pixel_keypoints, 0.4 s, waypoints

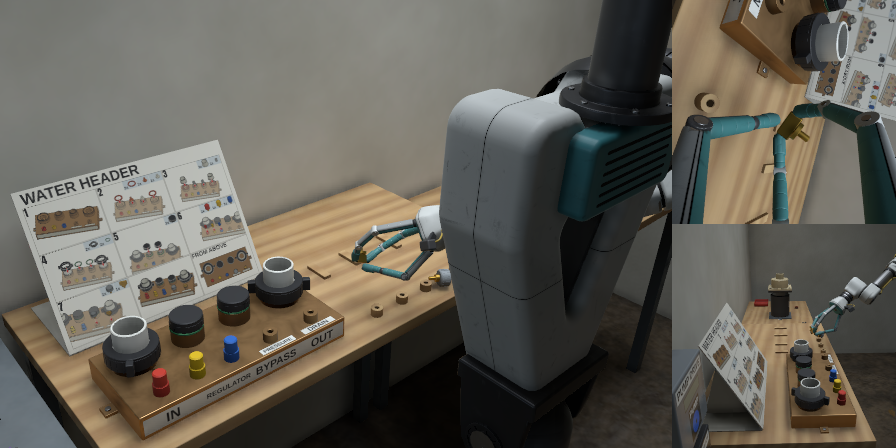R 54 71 1332, -77 40 50, -30 -92 27, 22, tips 0 -12 196, 21 7 198, -19 4 198. Base. Camera 787, 1 -88 -47

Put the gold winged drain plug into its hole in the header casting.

R575549480514569472517553478t500499500i485497496m515498496 B500500500
